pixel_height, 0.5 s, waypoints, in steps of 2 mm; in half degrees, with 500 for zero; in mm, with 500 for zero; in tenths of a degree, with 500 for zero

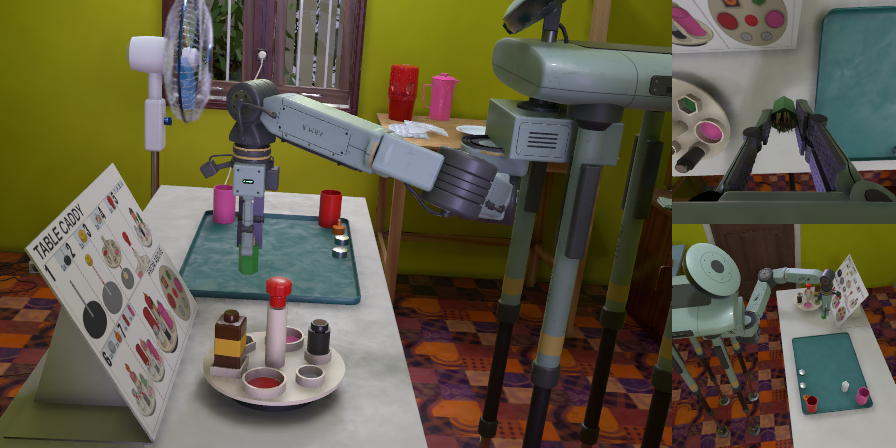R -119 454 1242, 0 100 1, 0 -1 100, 29. Base. Camera 1401, 2 31 95, 100 -7 0

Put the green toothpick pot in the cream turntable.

R244274467499511500471 B500500500
